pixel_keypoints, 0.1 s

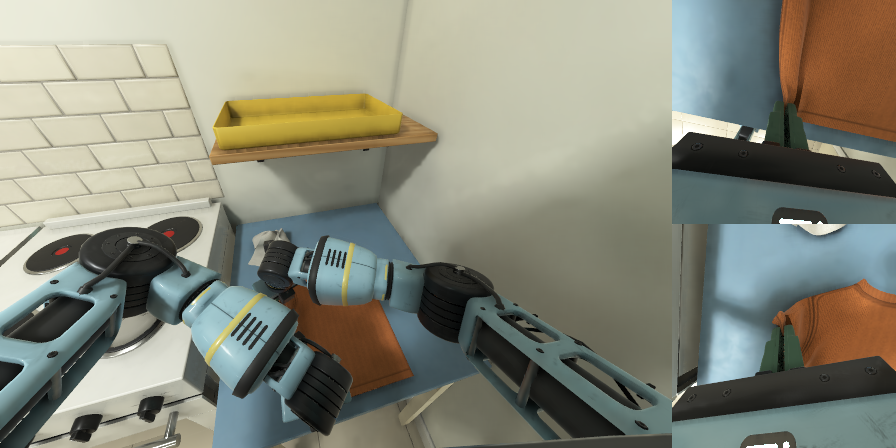R -156 193 607, -22 55 80, 77 -41 49, 4. L -47 355 459, -12 64 76, 96 -11 24, 4. Base. Head -3 40. Camera 1398, 0 -76 -65

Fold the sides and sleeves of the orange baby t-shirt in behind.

R448575492444602498450598490 L485745503483753496475756498 B500500500
